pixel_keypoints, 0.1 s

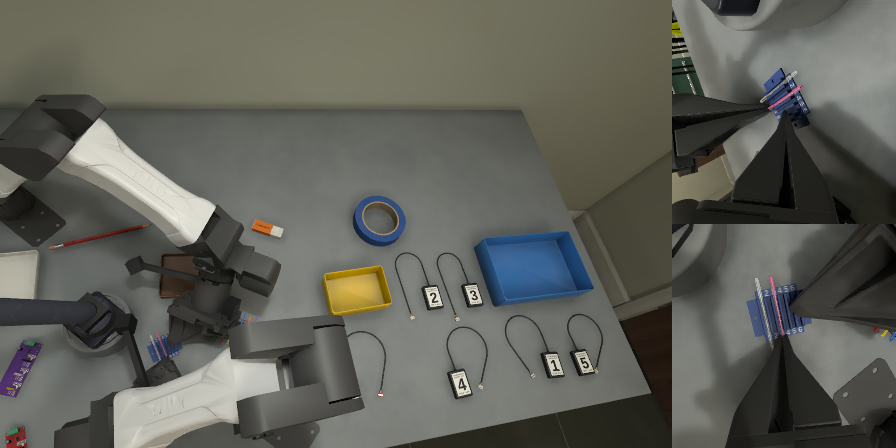R -285 231 716, -11 5 99, 87 -47 12, 1. L -282 198 734, -33 91 25, 17 -20 96, 0. Camera 1578, 19 -46 -87

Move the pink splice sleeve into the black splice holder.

R300739480321707483330701483
